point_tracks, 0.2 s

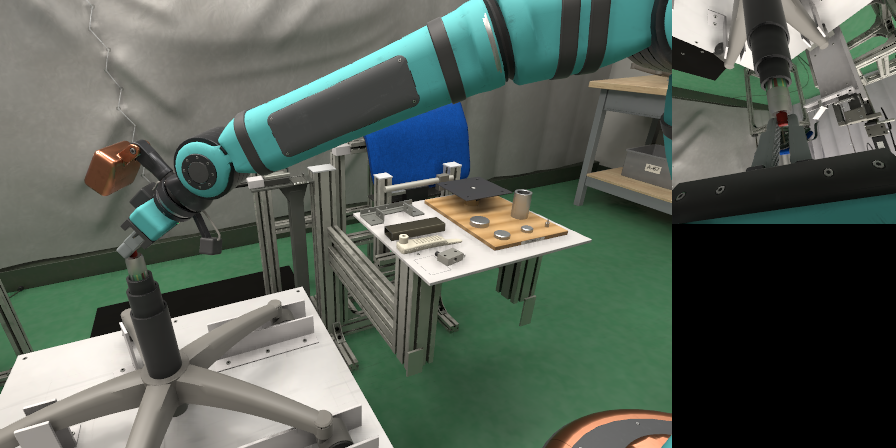R -327 35 638, -73 53 42, -20 43 -88, 12. Base. Camera 471, -3 -90 -43
0: (172.1, 203.5, 0.587)
1: (136.5, 240.5, 0.652)
2: (123.5, 250.1, 0.624)
base: (0.000, 0.000, 0.000)

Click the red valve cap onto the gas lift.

0: (171.9, 202.6, 0.587)
1: (139.3, 237.7, 0.659)
2: (120.0, 251.7, 0.617)
